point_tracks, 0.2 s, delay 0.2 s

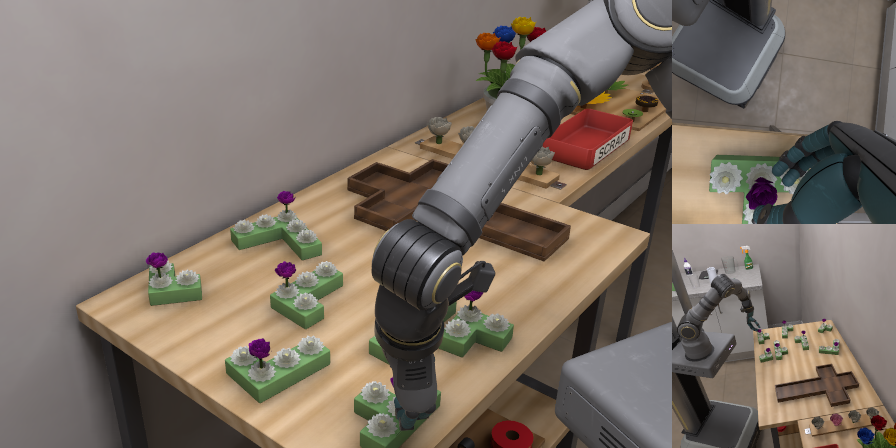R 77 173 842, -9 18 98, 10 98 -17, 29, tips 12 18 105, 18 59 105, 3 60 105. Base. Camera 647, -1 -87 -49
0: (428.2, 383.3, 0.724)
1: (402.7, 358.5, 0.846)
2: (407.7, 403.8, 0.838)
3: (0.012, 0.018, 0.105)
4: (0.018, 0.059, 0.105)
5: (0.003, 0.060, 0.105)
base: (0.000, 0.000, 0.000)

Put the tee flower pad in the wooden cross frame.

0: (424.4, 382.8, 0.742)
1: (399.8, 358.6, 0.864)
2: (404.7, 403.0, 0.856)
3: (0.013, 0.019, 0.104)
4: (0.018, 0.060, 0.105)
5: (0.004, 0.059, 0.105)
